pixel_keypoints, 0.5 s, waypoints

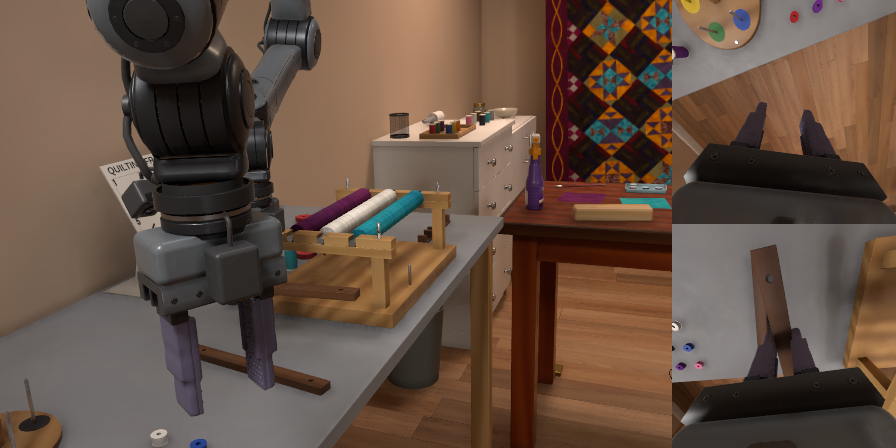R -119 88 1006, 5 96 26, 35 -26 90, 23. L -84 118 498, 6 96 26, 82 -20 54, 48. Base. Camera 1262, -6 -96 -26

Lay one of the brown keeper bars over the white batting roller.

R449384594452492603457487581 L372504501429711500347754500 B500500500
